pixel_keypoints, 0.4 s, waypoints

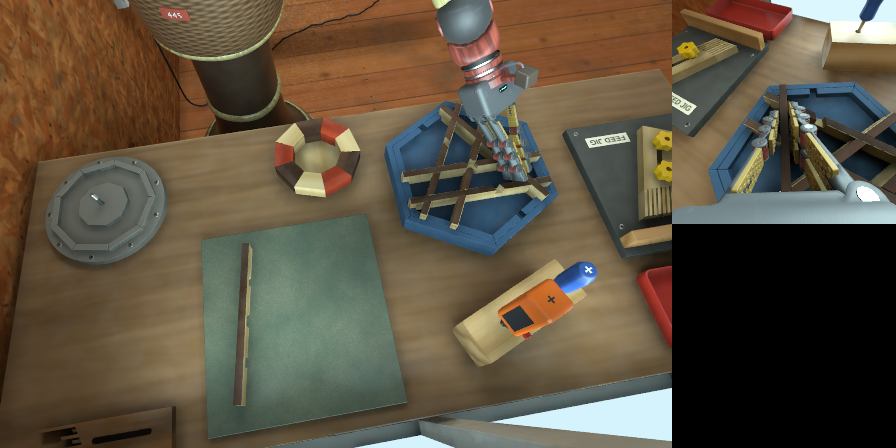R 330 -104 741, 48 79 39, -77 59 -24, 16. Camera 702, -2 -41 -91

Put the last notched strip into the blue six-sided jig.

R660316484690397485675416483
